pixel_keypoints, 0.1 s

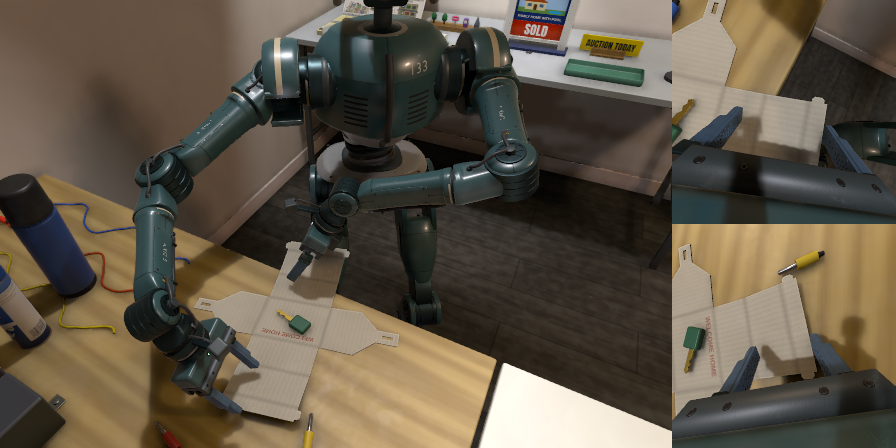R -161 277 751, 53 68 51, -23 69 -68, 72. L -78 74 979, -47 61 64, 24 -61 75, 110. Base. Camera 1552, -3 -75 -67

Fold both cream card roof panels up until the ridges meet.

R359684504416703503398774509 L489501500473523499456580498 B500500500
